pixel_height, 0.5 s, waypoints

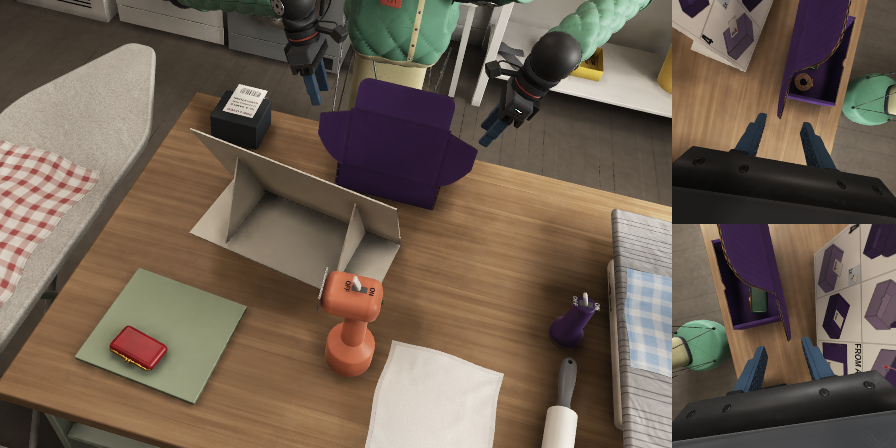R 43 819 1083, 32 94 -15, -25 -7 -97, 48. L 391 819 992, -35 94 3, 25 7 97, 48. Base. Camera 1060, 7 75 66, 100 -9 0

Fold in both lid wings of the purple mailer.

R326119181494500502500 L469153182493500501500 B500500500
